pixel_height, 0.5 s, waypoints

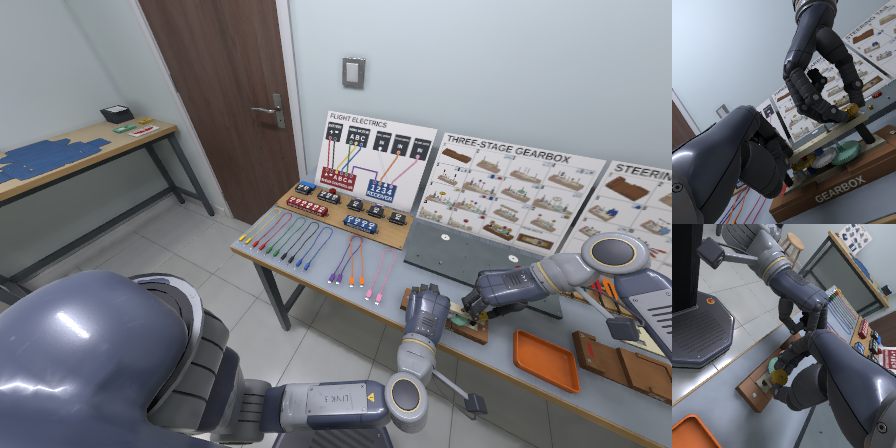R 325 492 214, 1 100 0, -99 1 13, 17, tips 14 30 124, 24 62 126, 7 63 125, -10 42 57, -22 41 52. L 231 501 255, 35 63 69, -28 77 -57, 0, tips 21 -44 80, 18 -47 124, 6 -43 74, -10 -40 66, -22 -38 60. Base. Camera 573, 0 70 71, 100 0 0

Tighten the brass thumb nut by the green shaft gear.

R481313081501617500485t503512497i499493498m500495498r499501499l500501499 L431298064499500501500t501499501i502511495m500500501r500500500l500500501 B500500500
